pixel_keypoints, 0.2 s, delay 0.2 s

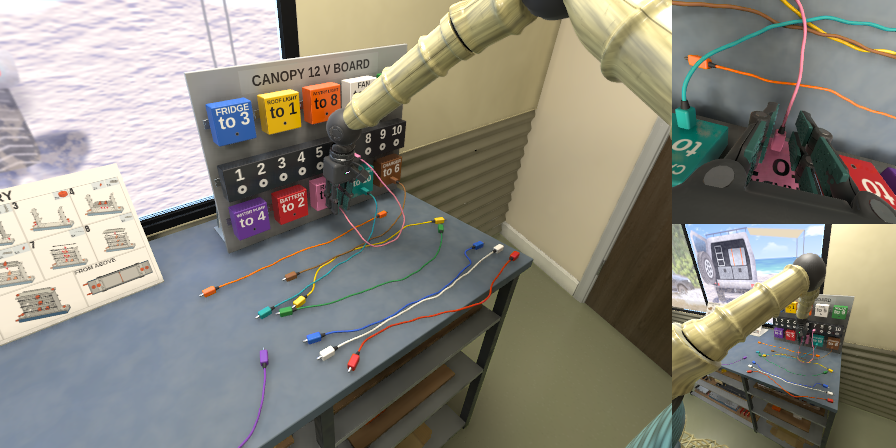R 5 -60 1004, -6 75 66, -82 33 -46, 26. Camera 1439, -3 -84 -55

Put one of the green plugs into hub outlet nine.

R505411495508461495495469495
